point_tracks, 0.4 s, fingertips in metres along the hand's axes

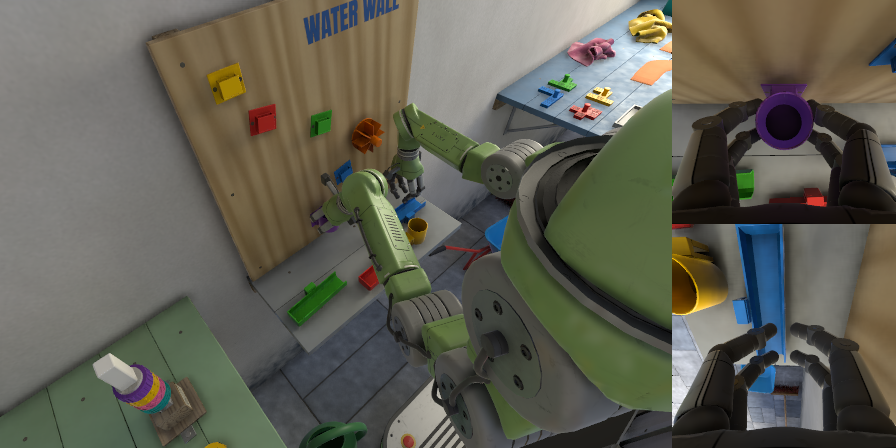R 215 -92 1091, 9 68 72, -64 -51 57, 14, tips 19 -15 146, 18 15 146, -18 15 146, -18 -15 147. L -19 -19 956, -31 20 93, 78 -51 37, 43, tips 19 30 146, 18 -30 146, -18 -30 146, -18 30 146. Base. Camera 1559, -5 -65 -76
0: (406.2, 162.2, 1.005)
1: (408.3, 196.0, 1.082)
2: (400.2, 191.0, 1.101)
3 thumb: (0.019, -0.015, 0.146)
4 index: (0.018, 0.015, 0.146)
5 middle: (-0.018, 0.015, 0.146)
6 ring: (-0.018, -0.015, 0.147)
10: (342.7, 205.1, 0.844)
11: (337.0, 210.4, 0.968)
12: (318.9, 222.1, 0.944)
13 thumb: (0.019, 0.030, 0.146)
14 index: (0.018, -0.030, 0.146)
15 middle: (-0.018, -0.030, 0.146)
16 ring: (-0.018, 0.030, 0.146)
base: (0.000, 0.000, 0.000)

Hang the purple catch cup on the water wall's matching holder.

0: (406.2, 162.2, 1.005)
1: (408.4, 196.1, 1.082)
2: (400.1, 190.9, 1.101)
3 thumb: (0.019, -0.015, 0.147)
6 ring: (-0.018, -0.015, 0.146)
10: (342.7, 209.2, 0.856)
11: (337.1, 214.0, 0.979)
12: (319.2, 225.5, 0.955)
13 thumb: (0.019, 0.031, 0.146)
14 index: (0.018, -0.031, 0.146)
15 middle: (-0.018, -0.031, 0.146)
16 ring: (-0.018, 0.031, 0.146)
